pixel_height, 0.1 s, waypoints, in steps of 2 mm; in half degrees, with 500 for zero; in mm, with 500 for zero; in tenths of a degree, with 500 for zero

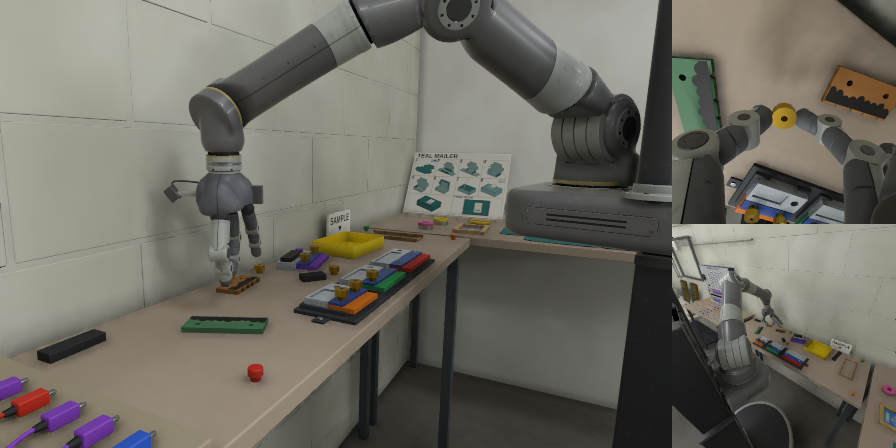R -191 218 790, 0 100 5, 0 -5 100, 20, tips 0 -23 176, 30 112 167, 0 21 178, -30 111 167. Base. Camera 1085, 0 17 99, 100 -1 0

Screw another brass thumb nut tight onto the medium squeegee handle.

R238255444500473498486t500503499i500499500m500495498r500499500 B500500500
